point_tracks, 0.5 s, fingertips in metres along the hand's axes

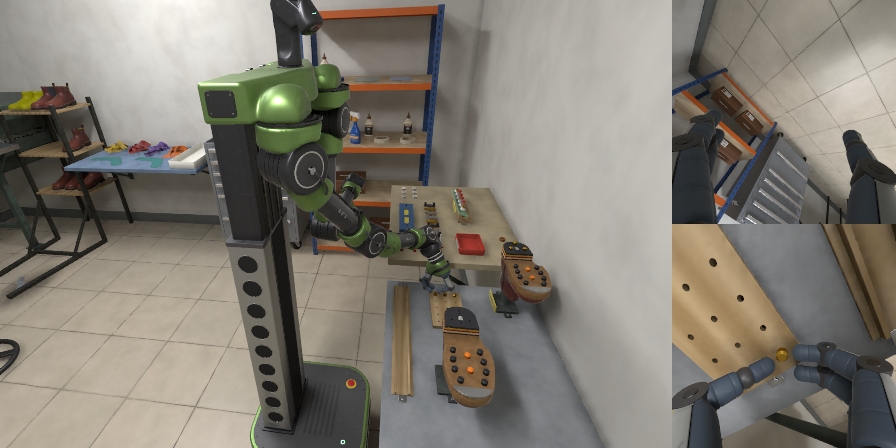R 386 264 1395, 3 88 48, -79 -27 55, 17, tips 0 -17 130, 12 16 131, -12 17 131. L 49 -20 1738, 9 54 84, -78 56 -28, 126, tips 0 75 145, 12 -74 147, -12 -74 147. Base. Camera 1703, -3 -88 -48
0: (437.5, 265.6, 1.338)
1: (438.7, 292.7, 1.385)
2: (429.8, 289.1, 1.405)
3 thumb: (0.000, -0.017, 0.130)
4 index: (0.012, 0.016, 0.131)
5 middle: (-0.012, 0.017, 0.131)
10: (343.4, 204.5, 1.638)
11: (333.4, 227.4, 1.718)
12: (356.6, 210.6, 1.759)
13 thumb: (0.000, 0.075, 0.145)
14 index: (0.012, -0.074, 0.147)
15 middle: (-0.012, -0.074, 0.147)
base: (0.000, 0.000, 0.000)

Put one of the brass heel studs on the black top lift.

0: (438.4, 267.7, 1.338)
1: (439.7, 294.7, 1.386)
2: (430.7, 291.1, 1.406)
3 thumb: (0.000, -0.018, 0.130)
4 index: (0.012, 0.016, 0.130)
